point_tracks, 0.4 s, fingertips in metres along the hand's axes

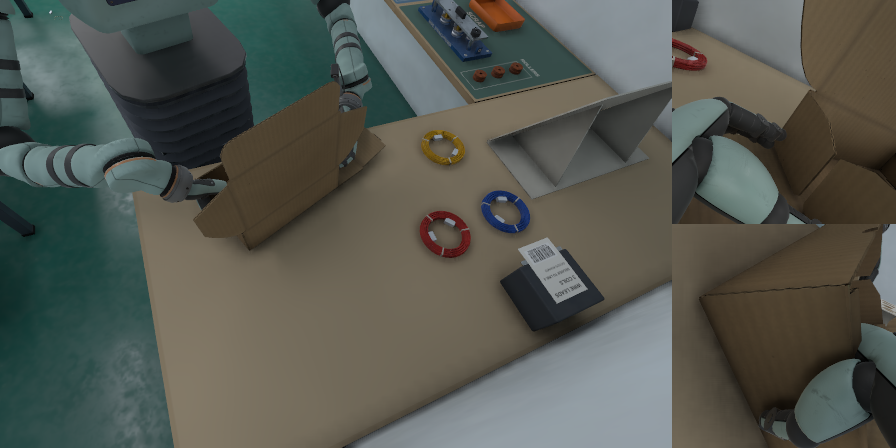R -212 -8 683, 25 78 57, 74 -53 40, 5, tips 9 28 104, 17 45 103, 4 45 104. L -25 -169 761, -74 65 -15, -66 -68 31, 81, tips 13 10 103, 18 -86 105, 3 -90 105. Base. Camera 628, 10 -49 -86
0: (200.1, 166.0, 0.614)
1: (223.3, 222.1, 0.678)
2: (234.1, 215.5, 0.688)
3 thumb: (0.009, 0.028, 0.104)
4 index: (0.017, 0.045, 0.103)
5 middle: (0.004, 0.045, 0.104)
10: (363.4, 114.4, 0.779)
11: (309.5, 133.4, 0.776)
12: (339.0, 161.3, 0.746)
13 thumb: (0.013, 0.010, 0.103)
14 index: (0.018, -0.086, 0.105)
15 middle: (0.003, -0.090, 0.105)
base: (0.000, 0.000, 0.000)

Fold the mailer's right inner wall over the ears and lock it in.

0: (201.5, 171.4, 0.626)
1: (226.2, 225.5, 0.689)
2: (234.7, 220.1, 0.697)
3 thumb: (0.014, 0.043, 0.099)
4 index: (0.017, 0.041, 0.101)
5 middle: (0.004, 0.044, 0.103)
10: (363.5, 115.0, 0.778)
11: (309.6, 134.0, 0.776)
12: (339.1, 162.0, 0.745)
14 index: (0.018, -0.090, 0.104)
